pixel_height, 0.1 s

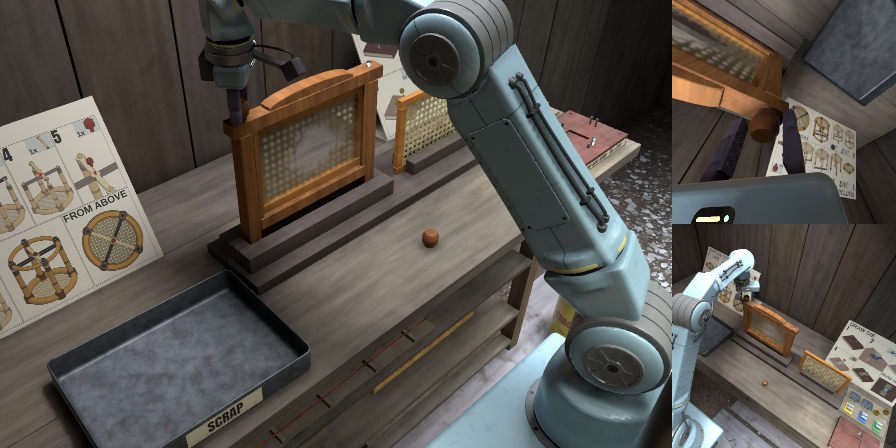R -144 470 840, -1 100 0, -7 0 -100, 43. Base. Camera 779, 0 63 78, 100 0 0

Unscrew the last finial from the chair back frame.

R230113309499555499500 B500500500
